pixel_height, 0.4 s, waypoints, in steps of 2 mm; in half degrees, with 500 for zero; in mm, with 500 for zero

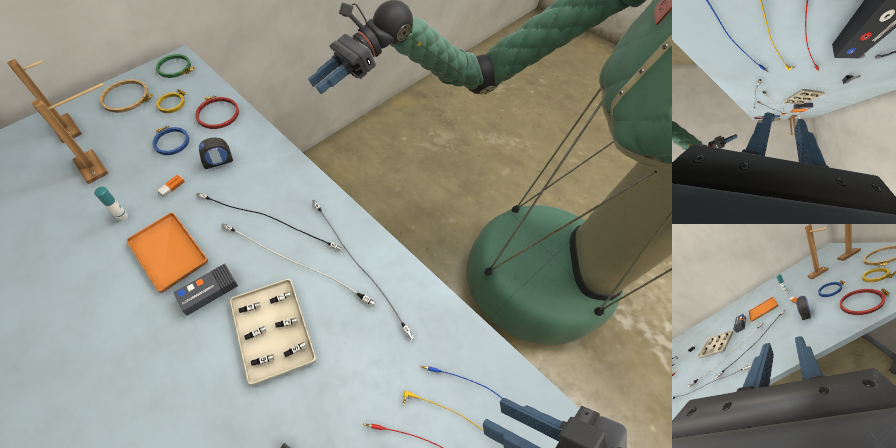R -58 569 739, -80 36 -49, -44 20 87, 32. L 196 575 65, -65 56 51, -73 -27 -63, 32. Camera 1527, -3 84 54, 100 3 0

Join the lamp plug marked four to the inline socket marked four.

R319102473495526473500 L450402472484544477500
